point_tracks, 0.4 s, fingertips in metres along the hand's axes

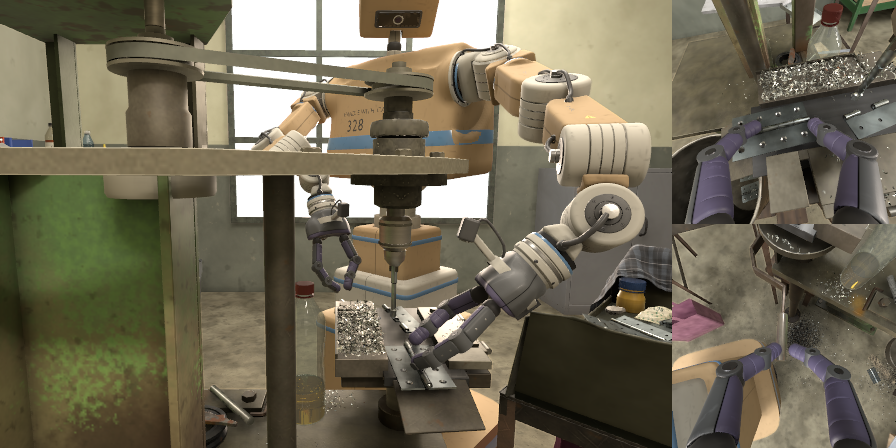R 11 115 803, 24 93 -28, -88 9 -46, 7, tips 0 -11 146, 0 13 147. L 99 141 479, -77 62 15, 14 -8 99, 54, tips 0 36 146, 0 -35 147. Camera 348, 0 -99 -13
0: (326.1, 224.8, 0.837)
1: (347.0, 281.5, 0.809)
2: (334.5, 283.7, 0.796)
3 thumb: (0.000, -0.011, 0.146)
4 index: (0.000, 0.013, 0.147)
10: (507.7, 283.2, 0.460)
11: (418.7, 334.4, 0.516)
12: (422.9, 358.1, 0.442)
13 thumb: (0.000, 0.036, 0.146)
14 index: (0.000, -0.035, 0.147)

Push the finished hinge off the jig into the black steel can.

0: (327.2, 226.5, 0.837)
1: (347.2, 283.4, 0.807)
2: (336.4, 285.3, 0.796)
4 index: (0.000, 0.010, 0.146)
10: (526.3, 292.2, 0.434)
11: (428.5, 355.2, 0.466)
12: (453.2, 383.8, 0.393)
